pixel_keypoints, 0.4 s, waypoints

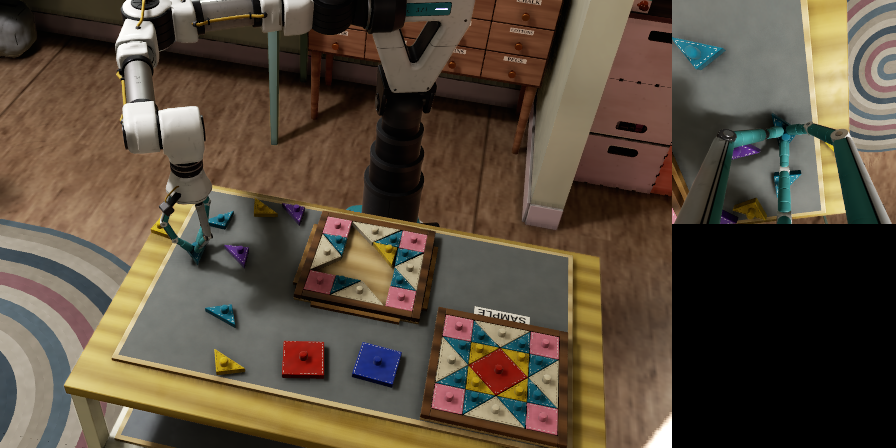R -284 44 1577, -5 72 69, -62 -56 54, 9, tips 0 -7 198, 10 5 198, -12 8 199. Base. Camera 1992, 5 -72 -69

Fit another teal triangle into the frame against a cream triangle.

R387438487393510490387503485t500507497i494497498m510492496 B500500500
